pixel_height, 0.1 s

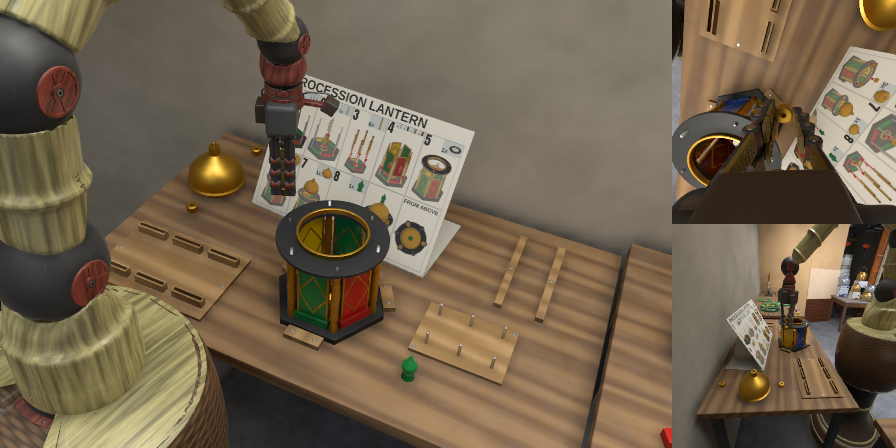R -64 735 986, 0 100 0, 7 0 100, 23. Base. Camera 929, 3 65 76, 100 -4 0

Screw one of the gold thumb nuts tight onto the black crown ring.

R305175216499454500492 B500500500
